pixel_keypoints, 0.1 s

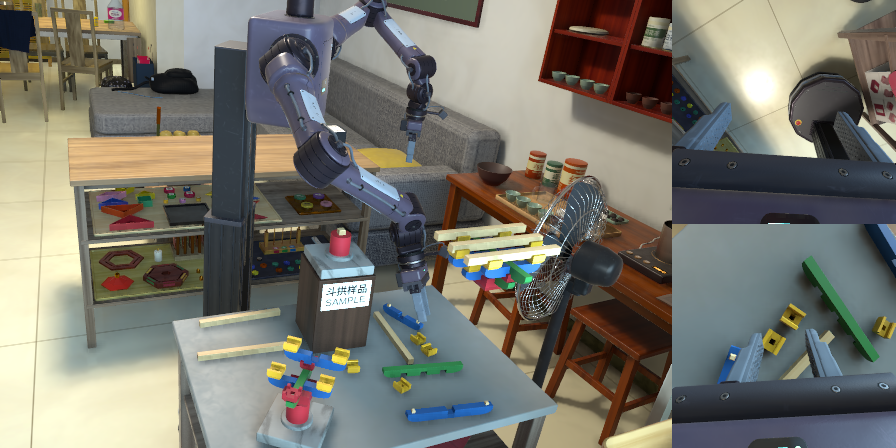R 215 220 1440, 22 97 7, -30 13 -94, 45. L 247 -236 1964, -10 91 41, -14 39 -91, 110. Base. Camera 854, 10 -91 -41

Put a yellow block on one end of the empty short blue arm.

R579569477587636481587647478 L578341500 B500500500
